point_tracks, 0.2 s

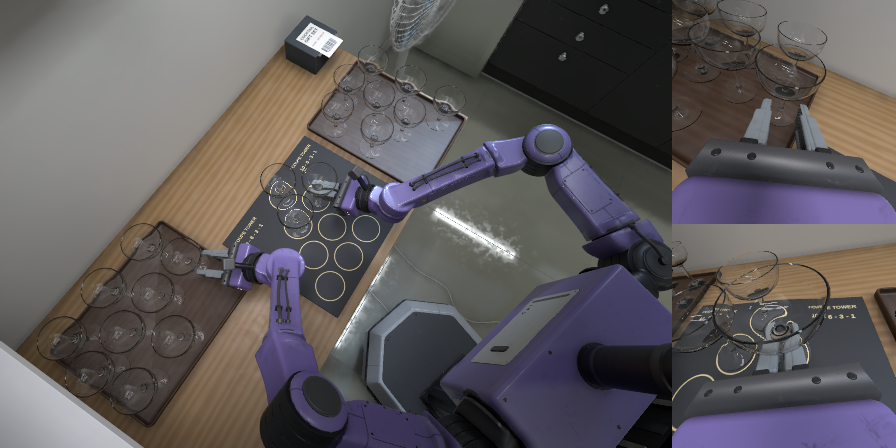R -47 -88 931, -87 -19 46, 36 -88 31, 10. L -298 92 844, -92 -3 40, 17 -93 33, 36. Base. Camera 910, 6 -32 -95
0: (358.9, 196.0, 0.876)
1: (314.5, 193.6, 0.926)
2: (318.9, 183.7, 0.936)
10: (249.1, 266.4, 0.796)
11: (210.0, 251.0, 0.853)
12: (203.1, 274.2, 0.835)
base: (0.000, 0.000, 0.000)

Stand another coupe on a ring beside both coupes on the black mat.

0: (355.6, 198.3, 0.887)
1: (312.6, 194.2, 0.939)
2: (315.5, 187.6, 0.945)
10: (234.1, 266.5, 0.818)
11: (197.0, 251.3, 0.875)
12: (189.9, 273.9, 0.857)
